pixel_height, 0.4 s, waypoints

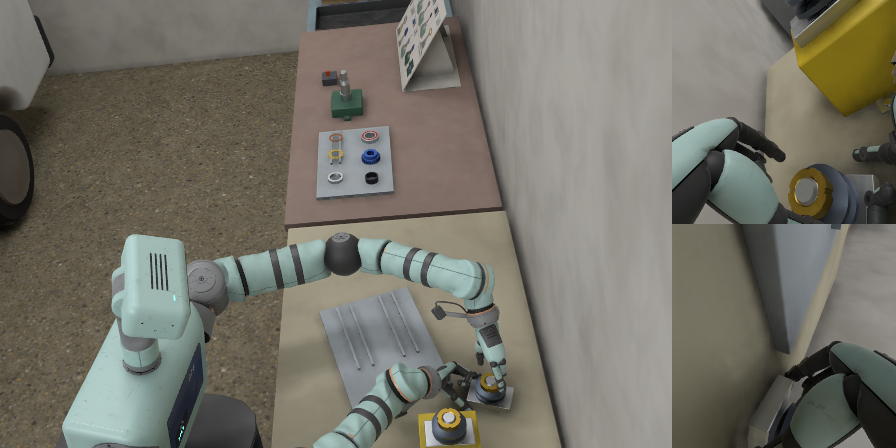R 128 1371 980, 77 60 -22, 27 0 96, 57, tips 13 -9 103, 13 84 105, 6 36 59. L 161 1301 970, 0 100 -1, -39 1 92, 42, tips 14 -2 105, 12 -78 106, 5 -36 60. Base. Camera 1383, -8 66 75, 99 12 0

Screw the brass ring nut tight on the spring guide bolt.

R462379048501500500494t499504501i500500500m500500503 L490351154500503500499t499500500i501501500m500500502 B500500500
